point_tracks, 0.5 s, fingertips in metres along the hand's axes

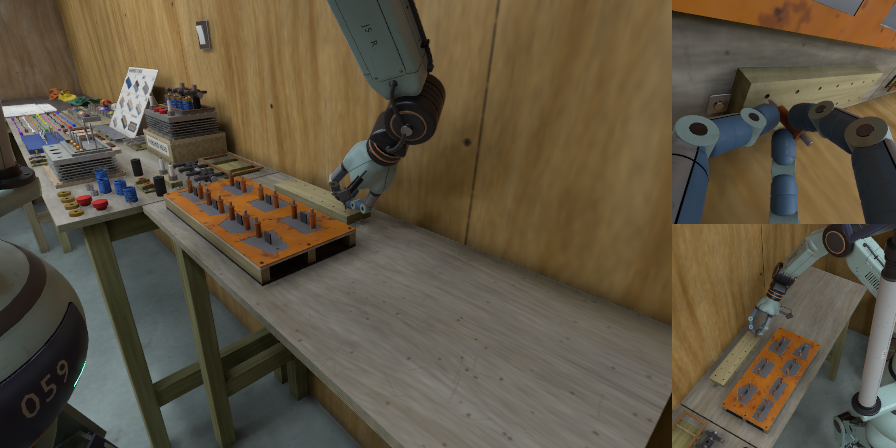R 24 -52 747, -34 42 84, -39 -88 28, 9, tips 0 -12 146, 11 6 147, -11 6 146. Base. Camera 289, -2 -91 -42
0: (373.7, 160.9, 0.646)
1: (350.5, 202.1, 0.743)
2: (344.5, 189.3, 0.751)
3 thumb: (0.000, -0.012, 0.146)
4 index: (0.011, 0.006, 0.147)
5 middle: (-0.011, 0.006, 0.146)
base: (0.000, 0.000, 0.000)

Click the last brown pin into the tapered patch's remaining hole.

0: (373.7, 164.1, 0.648)
1: (350.2, 204.0, 0.745)
2: (344.9, 192.7, 0.753)
4 index: (0.008, 0.006, 0.146)
5 middle: (-0.009, 0.006, 0.146)
